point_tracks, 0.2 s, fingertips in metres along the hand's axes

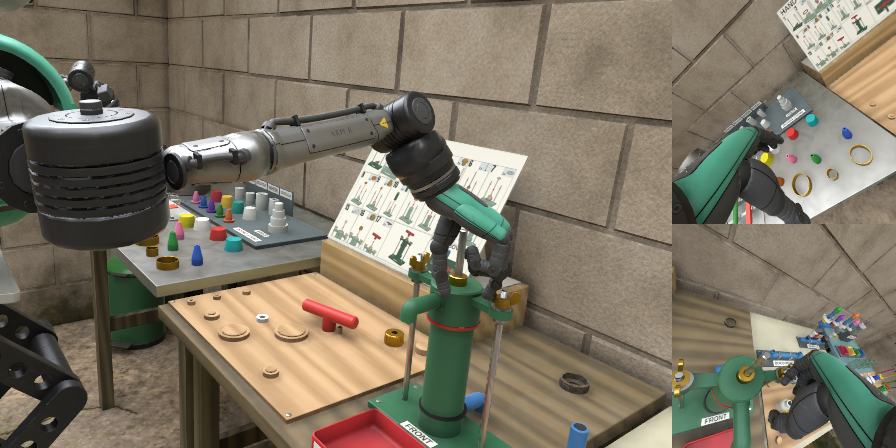R 162 79 700, -7 96 26, 100 7 -1, 24, tips 15 19 124, 15 72 125, 6 44 74, -10 40 66, -21 39 60. L -455 -133 1307, -6 96 27, -81 11 -58, 96, tips 15 12 123, 21 -106 124, 4 -106 125, -12 -107 122, -28 -104 102. Camera 501, 6 -96 -27
0: (479.7, 191.4, 0.669)
1: (449.0, 285.8, 0.701)
2: (484.6, 288.3, 0.700)
3 thumb: (0.015, 0.019, 0.124)
4 index: (0.015, 0.072, 0.125)
5 middle: (0.006, 0.044, 0.074)
6 ring: (-0.010, 0.040, 0.066)
7 little: (-0.021, 0.039, 0.060)
10: (134.4, 111.7, 1.275)
11: (110.1, 166.3, 1.274)
12: (161.2, 163.4, 1.341)
13 thumb: (0.015, 0.012, 0.123)
14 index: (0.021, -0.106, 0.124)
15 middle: (0.004, -0.106, 0.125)
16 ring: (-0.012, -0.107, 0.122)
17 little: (-0.028, -0.104, 0.102)

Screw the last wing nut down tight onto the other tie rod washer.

0: (478.7, 189.5, 0.676)
1: (448.9, 283.2, 0.707)
2: (483.2, 285.5, 0.707)
4 index: (0.015, 0.071, 0.125)
10: (134.5, 111.8, 1.275)
11: (110.1, 166.3, 1.274)
12: (161.2, 163.5, 1.342)
